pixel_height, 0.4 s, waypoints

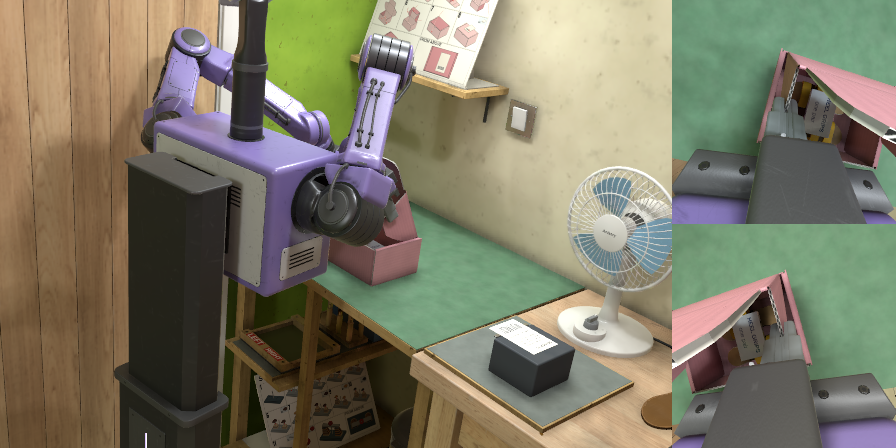R 196 691 1754, 44 83 35, 55 5 -83, 3. L 79 689 1894, 43 82 38, 72 -5 -70, 2. Base. Camera 864, 4 38 92, 100 -10 0

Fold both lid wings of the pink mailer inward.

R389212176500500501520 L340188174499500500498 B500500500
